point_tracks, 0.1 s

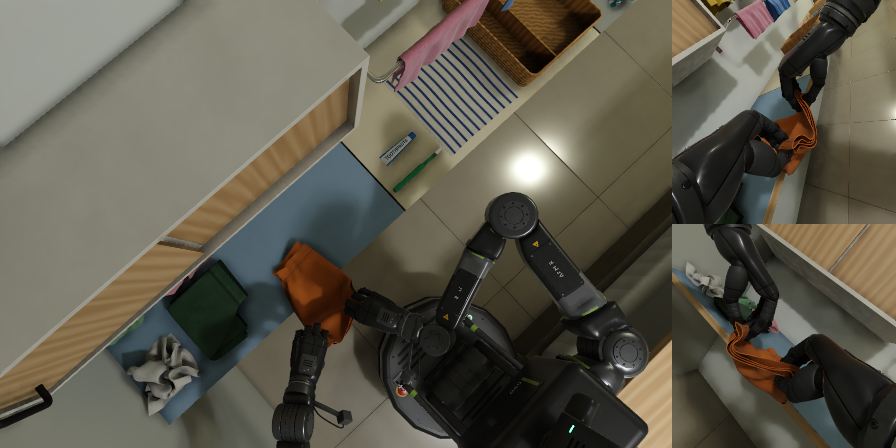R 41 206 1076, -47 -8 88, -80 -38 -46, 0, tips 17 41 123, 21 56 125, 5 51 126, -13 48 122, -28 50 110. L -39 278 1063, 5 -12 99, -21 97 12, 0, tips 17 -46 121, 22 -60 126, 4 -58 125, -13 -53 121, -28 -54 110. Base. Camera 1179, 0 -12 -99
0: (378.8, 320.6, 0.971)
1: (354.8, 308.4, 1.081)
2: (348.4, 306.0, 1.072)
3: (0.017, 0.041, 0.123)
4: (0.021, 0.056, 0.125)
5: (0.005, 0.051, 0.126)
6: (-0.013, 0.048, 0.122)
7: (-0.028, 0.050, 0.110)
10: (313.8, 359.0, 0.944)
11: (317.8, 341.9, 1.064)
12: (319.5, 334.1, 1.062)
13: (0.017, -0.046, 0.121)
14: (0.022, -0.060, 0.126)
15: (0.004, -0.058, 0.125)
16: (-0.013, -0.053, 0.121)
17: (-0.028, -0.054, 0.110)
base: (0.000, 0.000, 0.000)

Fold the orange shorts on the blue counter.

0: (374.1, 316.1, 0.957)
1: (351.5, 305.3, 1.068)
2: (344.9, 302.7, 1.060)
3: (0.018, 0.066, 0.110)
4: (0.020, 0.041, 0.119)
5: (0.005, 0.041, 0.121)
7: (-0.027, 0.050, 0.110)
10: (309.5, 356.0, 0.932)
11: (314.3, 339.9, 1.052)
12: (315.8, 331.9, 1.050)
13: (0.019, -0.067, 0.110)
14: (0.020, -0.042, 0.119)
15: (0.004, -0.050, 0.121)
16: (-0.013, -0.053, 0.122)
